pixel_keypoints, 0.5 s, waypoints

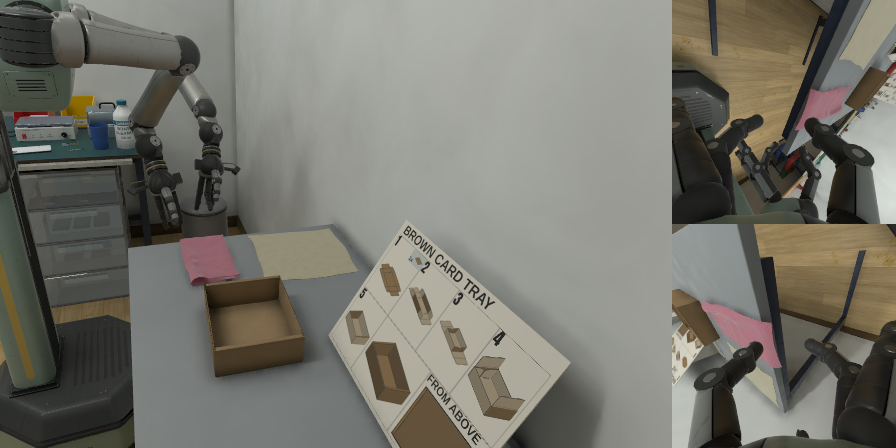R -470 -14 1360, 36 92 -11, -32 23 92, 48, tips 0 -34 145, 23 103 129, 0 32 147, -23 102 129. L -385 -74 1459, 10 95 -29, 51 -30 -81, 48, tips 0 34 145, 23 -103 129, 0 -32 147, -23 -101 131. Base. Camera 670, 8 -89 -45

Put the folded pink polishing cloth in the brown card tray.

R333458497347509495346517495t500501500i500500500m500500500r500500500 L379450448379501440376512453t500500500i500500500m500500500r500498498 B500500500
